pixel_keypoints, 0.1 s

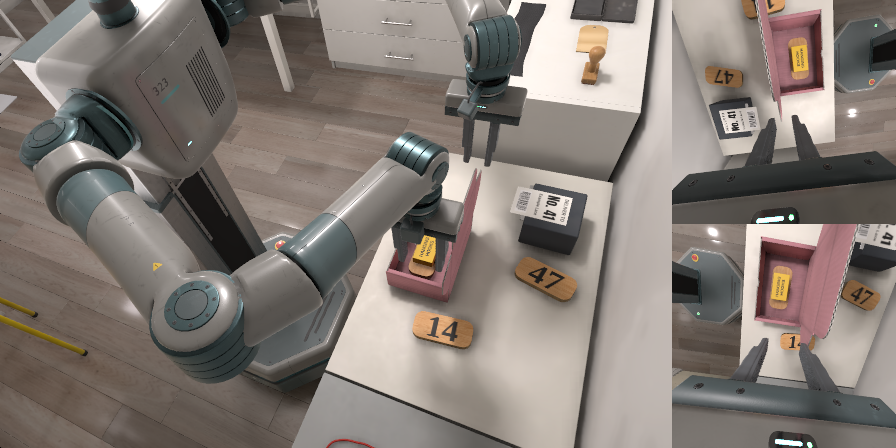R 156 62 830, 18 56 81, 90 23 -36, 58. L 285 -135 913, 17 56 81, -90 -24 35, 30. Base. Camera 930, -17 -56 -81

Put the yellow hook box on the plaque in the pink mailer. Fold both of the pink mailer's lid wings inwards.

R609499468585547472629565471 L646360525629420521654427522 B500500500
